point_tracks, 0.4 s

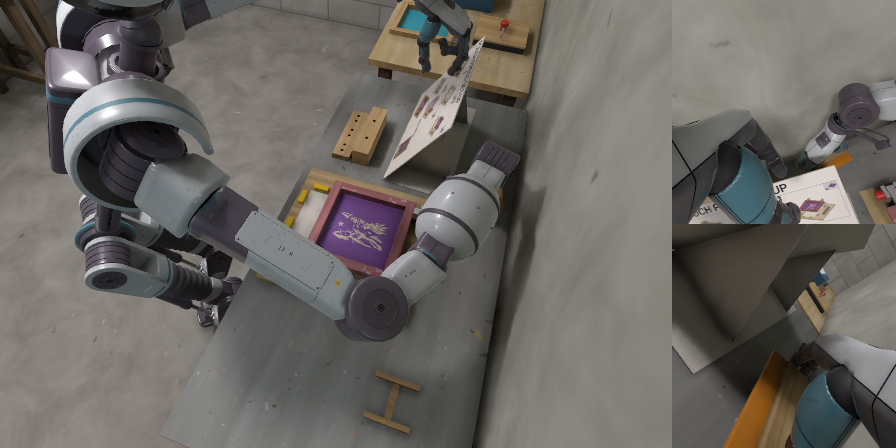R 426 -101 1201, 34 57 75, 16 -82 55, 119, tips 22 -27 145, 30 140 147, 6 139 150. L 243 -368 1014, -2 63 77, -98 -15 10, 21, tips 21 -29 153, 22 -87 155, 8 -54 93. Base. Camera 997, 0 -57 -82
0: (485.4, 157.2, 1.111)
1: (489.7, 206.8, 1.163)
2: (488.0, 167.8, 1.239)
3: (0.022, -0.027, 0.145)
4: (0.030, 0.140, 0.147)
5: (0.006, 0.139, 0.150)
10: (450.4, 13.7, 0.921)
11: (430.2, 64.5, 1.016)
12: (448.0, 66.4, 1.012)
13: (0.021, -0.029, 0.153)
14: (0.022, -0.087, 0.155)
15: (0.008, -0.054, 0.093)
base: (0.000, 0.000, 0.000)

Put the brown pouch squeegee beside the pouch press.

0: (466.6, 176.6, 1.053)
1: (482.4, 223.9, 1.106)
2: (474.6, 180.1, 1.178)
3: (0.020, -0.013, 0.149)
4: (0.030, 0.121, 0.154)
5: (0.006, 0.127, 0.152)
10: (457.8, 22.3, 0.915)
11: (434.4, 73.4, 1.005)
12: (452.0, 75.3, 1.005)
